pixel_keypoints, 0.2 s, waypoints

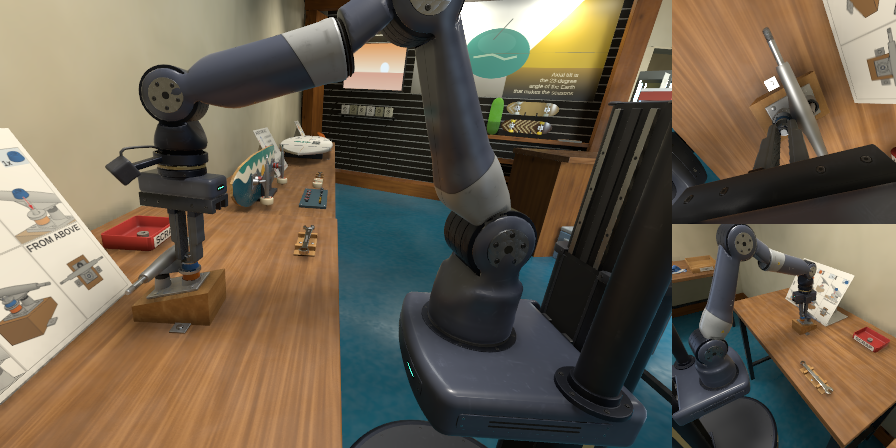R -226 42 501, -7 94 33, -98 -12 13, 13. Base. Camera 323, 7 -94 -33

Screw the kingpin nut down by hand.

R347424499357542492350537505 B500500500
